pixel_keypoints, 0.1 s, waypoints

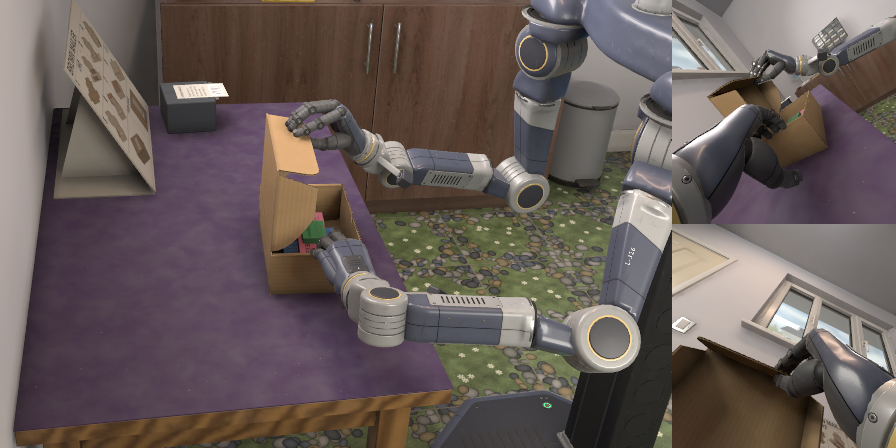R -63 -155 1533, -87 23 -43, 4 -85 -52, 1, tips 14 36 125, 21 51 126, 4 53 126, -13 52 123, -28 51 110. L 10 87 1456, -24 33 91, 17 94 -30, 71, tips 15 -5 124, 21 -90 125, 4 -93 125, -12 -88 122, -27 -90 109. Base. Camera 876, 7 -86 -51

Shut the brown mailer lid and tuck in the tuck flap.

R524316482468378499460343491t501488500i501521500m500516500r500515499l500520500 L522550507509620506500552505t500499500i500507501m500517500r500501500l500500500 B500500500
